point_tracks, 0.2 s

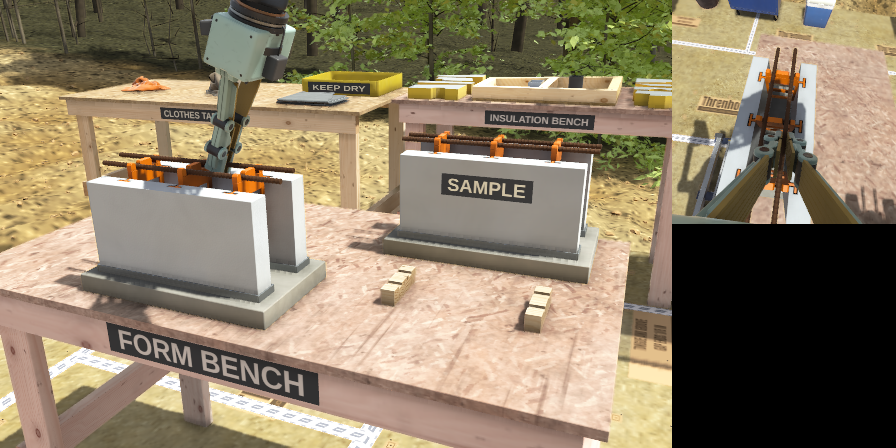R -195 -109 1078, -32 83 46, 43 -31 85, 8. Base. Camera 1185, -3 -94 -33
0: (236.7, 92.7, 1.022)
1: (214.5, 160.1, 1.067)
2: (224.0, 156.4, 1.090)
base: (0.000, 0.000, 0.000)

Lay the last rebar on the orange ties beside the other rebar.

0: (237.0, 95.4, 1.024)
1: (216.0, 161.9, 1.071)
2: (222.9, 159.2, 1.088)
